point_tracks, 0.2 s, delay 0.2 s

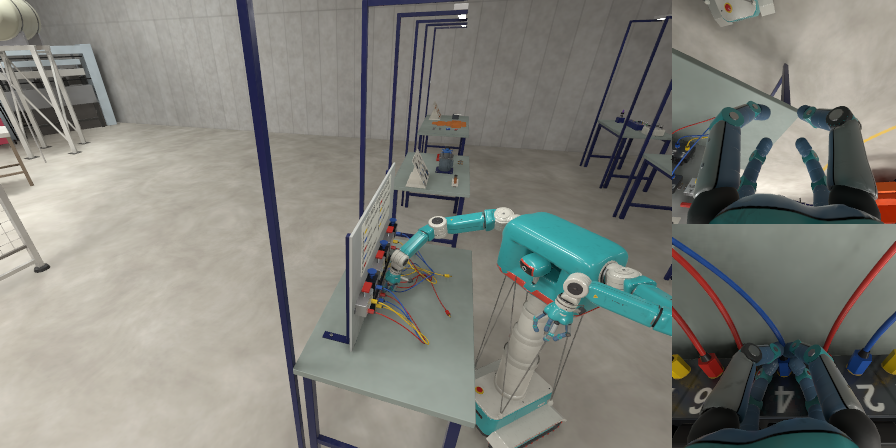R 280 348 1753, -17 82 54, -90 8 -42, 10, tips 0 -7 123, 6 0 122, 0 16 123, -17 0 123. L 739 384 1158, -18 88 45, 82 39 -42, 44, tips 0 28 123, 29 0 123, 0 -29 123, -29 0 123. Base. Camera 1230, -2 -88 -48
0: (393.7, 271.5, 1.689)
1: (390.0, 287.9, 1.760)
2: (385.2, 288.8, 1.747)
3: (0.000, -0.007, 0.123)
4: (0.006, 0.000, 0.122)
5: (0.000, 0.016, 0.123)
6: (-0.017, 0.000, 0.123)
10: (562.2, 306.4, 1.104)
11: (555.5, 337.3, 1.144)
12: (535.7, 327.7, 1.171)
13: (0.000, 0.028, 0.123)
14: (0.029, 0.000, 0.123)
15: (0.000, -0.029, 0.123)
16: (-0.029, 0.000, 0.123)
base: (0.000, 0.000, 0.000)

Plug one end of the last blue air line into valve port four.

0: (394.0, 271.6, 1.689)
1: (392.6, 287.5, 1.766)
2: (383.2, 289.4, 1.741)
3: (0.000, -0.029, 0.123)
4: (0.029, 0.000, 0.123)
5: (0.000, 0.026, 0.123)
6: (-0.026, 0.000, 0.123)
10: (562.3, 306.4, 1.104)
11: (555.6, 337.3, 1.144)
12: (535.8, 327.7, 1.171)
13: (0.000, 0.029, 0.123)
